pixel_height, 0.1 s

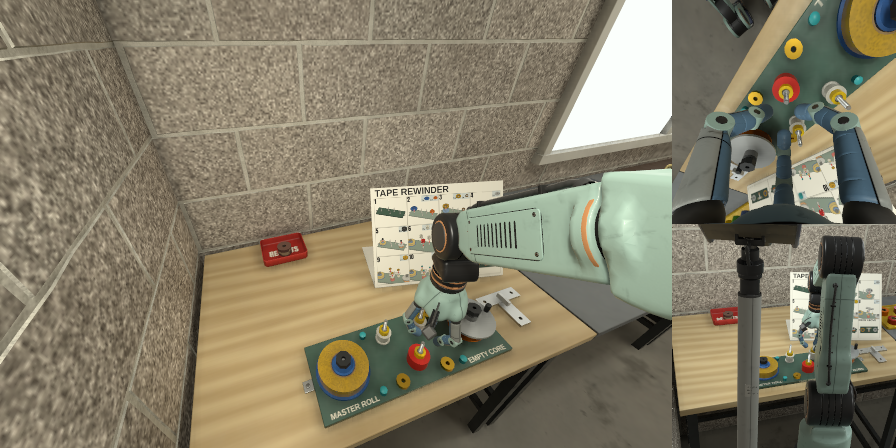R 195 501 317, 0 100 0, -48 0 88, 30, tips 0 -23 147, 20 11 146, -20 12 146. Base. Camera 619, 0 58 81, 100 0 0

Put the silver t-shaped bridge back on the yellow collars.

R443316135499481500499t500501500i499500500m500499500
